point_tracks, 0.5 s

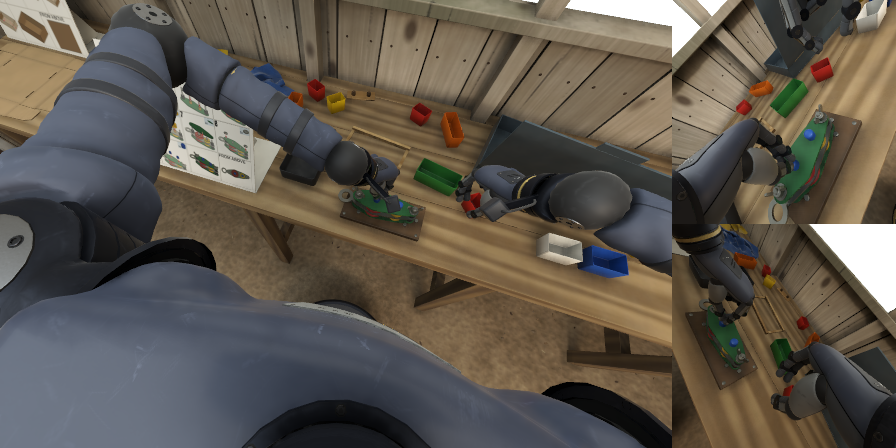R 282 -41 533, 0 41 91, -18 -90 40, 24, tips 15 28 125, 24 67 126, 7 66 125, -10 40 66, -21 39 60. L 106 -75 625, 0 41 91, -76 59 -26, 0, tips 15 -41 124, 23 -50 125, 7 -50 125, -10 -41 61, -22 -40 55. Base. Head 20 66. Camera 1482, 0 -41 -91
0: (501.5, 169.7, 0.423)
1: (471.2, 212.8, 0.524)
2: (463.2, 195.0, 0.541)
3: (0.015, 0.028, 0.125)
4: (0.024, 0.067, 0.126)
5: (0.007, 0.066, 0.125)
6: (-0.010, 0.040, 0.066)
7: (-0.021, 0.039, 0.060)
10: (386.5, 163.0, 0.516)
11: (374.7, 195.3, 0.623)
12: (380.4, 190.8, 0.628)
13: (0.015, -0.041, 0.124)
14: (0.023, -0.050, 0.125)
15: (0.007, -0.050, 0.125)
16: (-0.010, -0.041, 0.061)
17: (-0.022, -0.040, 0.055)
base: (0.000, 0.000, 0.000)
head: (0.340, 1.150)

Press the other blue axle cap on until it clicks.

0: (501.3, 169.7, 0.423)
1: (471.1, 212.8, 0.524)
2: (463.1, 195.0, 0.542)
6: (-0.010, 0.040, 0.065)
7: (-0.021, 0.040, 0.059)
10: (385.3, 167.3, 0.528)
11: (373.8, 198.4, 0.635)
12: (379.4, 194.0, 0.640)
13: (0.015, -0.045, 0.123)
14: (0.023, -0.044, 0.123)
15: (0.006, -0.050, 0.124)
16: (-0.010, -0.041, 0.060)
17: (-0.021, -0.040, 0.056)
